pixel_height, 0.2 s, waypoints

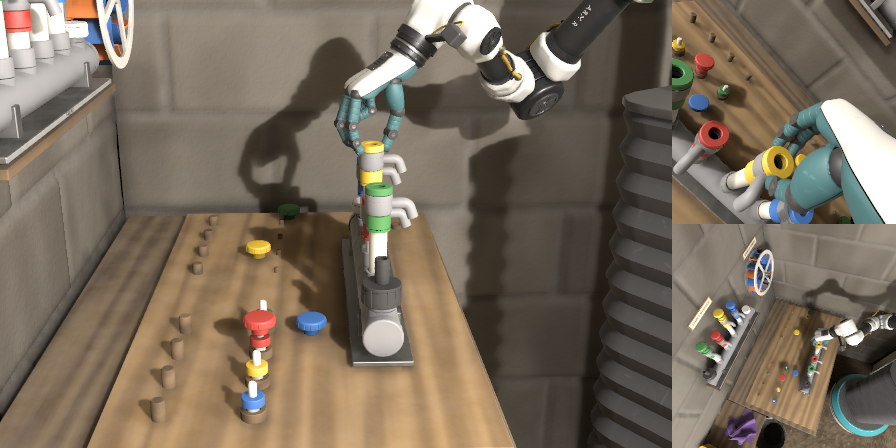R 52 309 1243, -2 100 0, -96 -2 -26, 26, tips 15 26 124, 24 67 126, 5 66 125, -10 43 56, -22 42 51. Base. Camera 552, 0 33 94, 100 0 0

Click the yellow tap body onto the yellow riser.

R371151232500500499485t507541482i496476491m500482492r500499500l500500500 B500500500
